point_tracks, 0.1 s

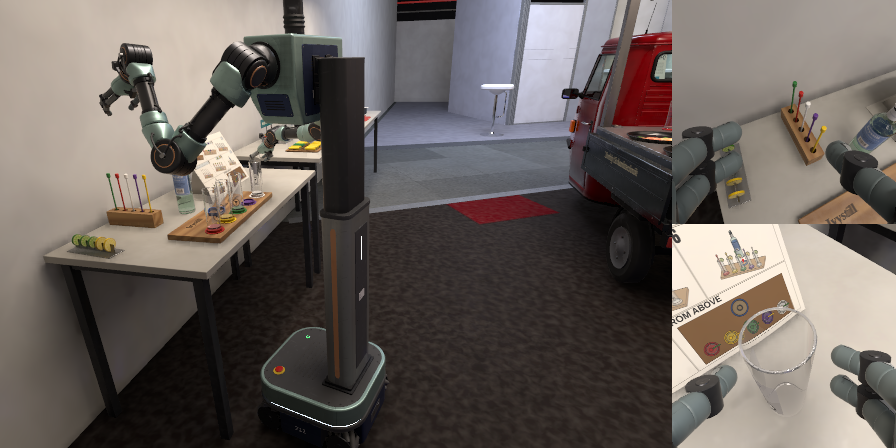R -413 -344 2146, -51 40 76, 73 -26 62, 66, tips 0 -42 146, 12 41 147, -12 41 146. L -710 -382 1326, -58 42 70, 64 -31 71, 58, tips 0 38 145, 12 -37 146, -12 -37 146. Base. Camera 1430, -2 -93 -38
0: (265.8, 146.0, 2.054)
1: (250.3, 159.7, 2.119)
2: (264.1, 157.0, 2.172)
3: (0.000, -0.042, 0.146)
4: (0.012, 0.041, 0.147)
5: (-0.012, 0.041, 0.146)
10: (126.9, 82.5, 1.242)
11: (130.9, 105.7, 1.354)
12: (106.7, 108.1, 1.298)
13: (0.000, 0.038, 0.145)
14: (0.012, -0.037, 0.146)
15: (-0.012, -0.037, 0.146)
base: (0.000, 0.000, 0.000)

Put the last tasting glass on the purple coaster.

0: (264.2, 148.2, 2.069)
1: (250.7, 161.3, 2.141)
2: (260.9, 159.2, 2.181)
3: (0.000, -0.030, 0.146)
4: (0.012, 0.029, 0.147)
5: (-0.012, 0.029, 0.146)
10: (127.0, 82.5, 1.242)
11: (131.1, 105.6, 1.354)
12: (106.8, 108.0, 1.298)
14: (0.012, -0.037, 0.147)
15: (-0.012, -0.038, 0.146)
base: (0.000, 0.000, 0.001)
